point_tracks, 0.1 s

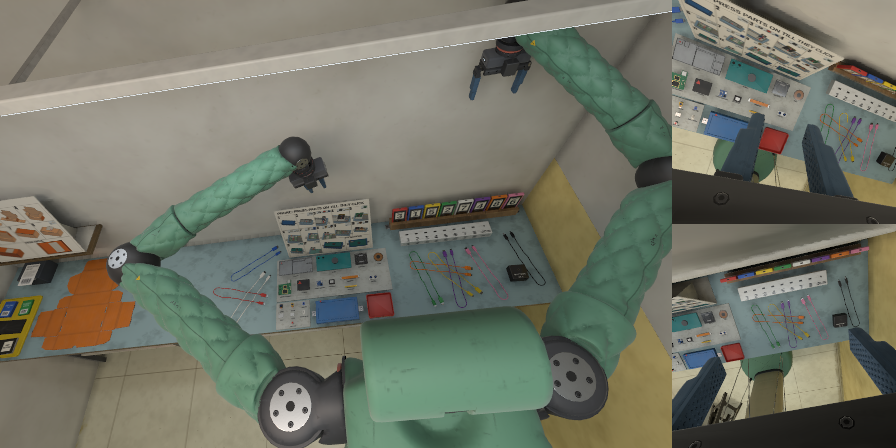R 452 -381 911, 11 51 85, 99 -15 -5, 110. L -63 -123 1045, 23 32 92, 93 -34 -12, 35. Base. Camera 1422, -11 -51 -85
0: (507.1, 49.5, 0.808)
1: (469.7, 94.0, 0.914)
2: (515.5, 86.6, 0.908)
10: (304.3, 168.1, 0.934)
11: (323.8, 182.6, 1.041)
12: (308.2, 188.5, 1.048)
base: (0.000, 0.000, 0.000)

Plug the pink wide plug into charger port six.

0: (507.4, 49.5, 0.807)
1: (469.9, 94.0, 0.913)
2: (515.8, 86.6, 0.906)
10: (308.8, 182.7, 0.971)
11: (327.5, 193.2, 1.079)
12: (314.2, 199.0, 1.087)
